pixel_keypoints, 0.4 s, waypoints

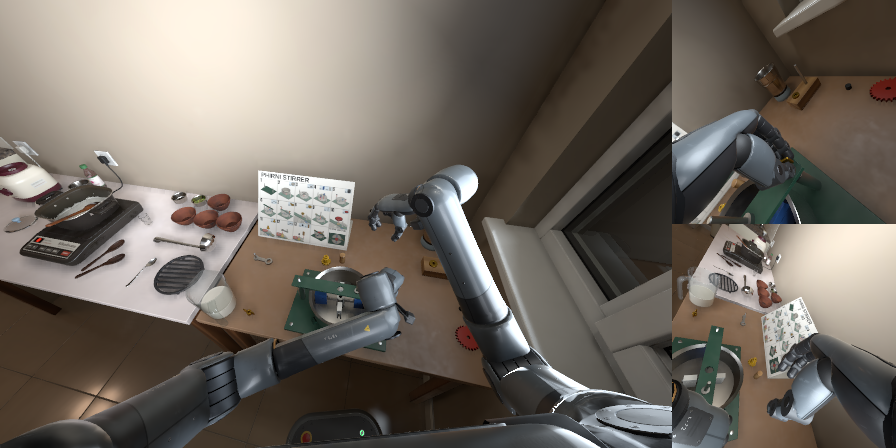R 134 17 610, 0 69 72, -70 -52 49, 44, tips 17 16 124, 26 77 125, 6 77 125, -13 40 67. L 162 218 687, 2 67 74, -56 62 -55, 5, tips 17 -34 123, 24 -52 123, 6 -60 125, -13 -42 58. Base. Head -4 46. Camera 799, 0 -69 -72

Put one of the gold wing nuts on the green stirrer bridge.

R556457499558519496538498503t500500500i500500500r500500500 L558576504549611500553599507t500502500i500499500m500499500r500500500 B500500500 E496497
